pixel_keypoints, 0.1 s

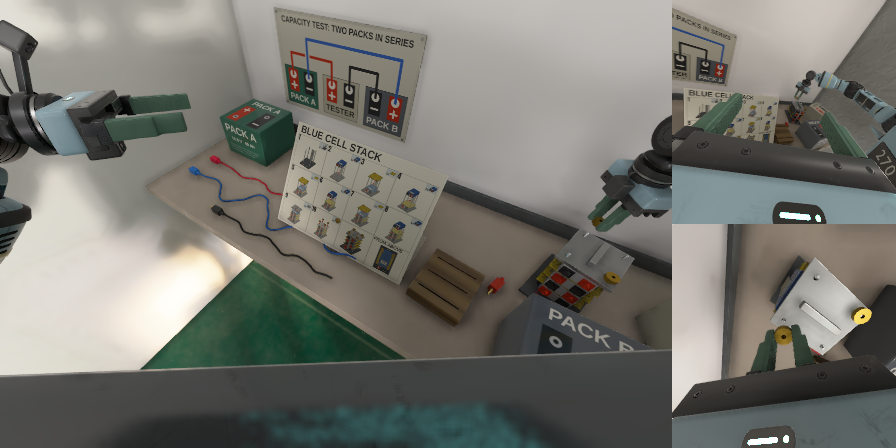R 569 -7 603, 0 64 77, -5 76 -64, 22. L -208 -148 366, 93 -22 28, 36 53 -77, 110. Base. Camera 635, 0 -66 -75

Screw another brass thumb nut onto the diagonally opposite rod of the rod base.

R808430500755486494768502507 L232347501 B500500500
